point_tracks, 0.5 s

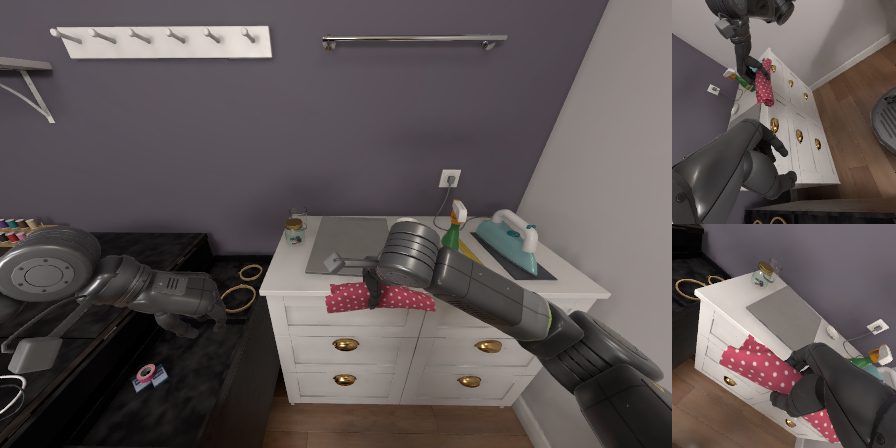R 79 160 488, 0 87 49, -5 -49 87, 25, tips 18 32 125, 21 72 126, 4 71 125, -13 68 122, -28 75 109. L -234 188 401, -5 78 63, -95 15 -27, 13, tips 14 -27 124, 15 -66 125, 6 -43 74, -10 -40 66, -22 -39 59. Base. Camera 744, 0 -87 -49
0: (375.9, 252.0, 0.429)
1: (373.1, 304.9, 0.468)
2: (369.2, 288.8, 0.508)
3: (0.018, 0.032, 0.125)
4: (0.021, 0.072, 0.126)
5: (0.004, 0.071, 0.125)
6: (-0.013, 0.068, 0.122)
7: (-0.028, 0.075, 0.109)
10: (178.0, 288.3, 0.326)
11: (193.8, 330.8, 0.396)
12: (214.0, 325.8, 0.405)
13: (0.014, -0.027, 0.124)
14: (0.015, -0.066, 0.125)
15: (0.006, -0.043, 0.074)
16: (-0.010, -0.040, 0.066)
17: (-0.022, -0.039, 0.059)
base: (0.000, 0.000, 0.000)

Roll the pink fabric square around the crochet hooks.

0: (375.5, 252.0, 0.429)
1: (372.7, 304.6, 0.468)
2: (369.0, 289.0, 0.507)
3: (0.018, 0.033, 0.125)
4: (0.021, 0.072, 0.125)
5: (0.004, 0.071, 0.126)
6: (-0.013, 0.067, 0.122)
7: (-0.027, 0.076, 0.110)
10: (177.5, 288.4, 0.326)
11: (193.2, 330.9, 0.396)
12: (213.7, 325.8, 0.405)
14: (0.015, -0.067, 0.125)
15: (0.006, -0.044, 0.074)
16: (-0.010, -0.040, 0.065)
17: (-0.021, -0.039, 0.059)
base: (-0.020, -0.001, 0.004)
